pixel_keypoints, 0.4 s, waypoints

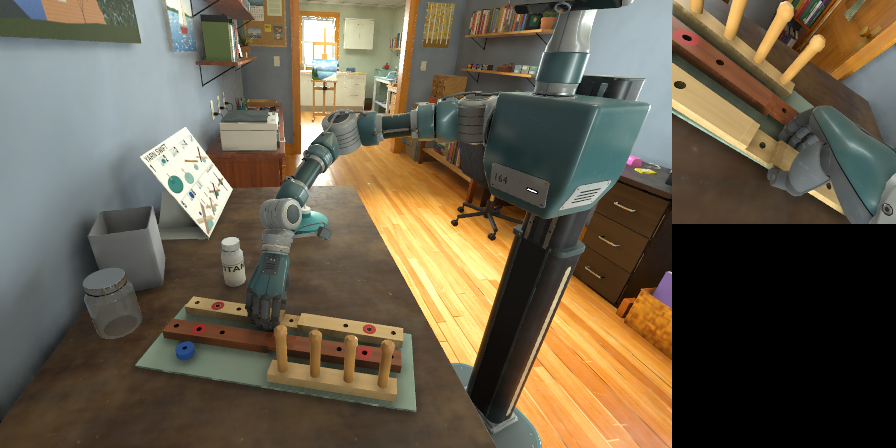R -126 200 727, -3 89 45, -14 44 -89, 37, tips 15 23 125, 21 77 125, 4 72 126, -12 72 122, -28 75 110. Base. Camera 1318, 3 -89 -46

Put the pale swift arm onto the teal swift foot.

R439567500444626487439643513t502521494i500491499m500493498r500497499l500497500 B500499500
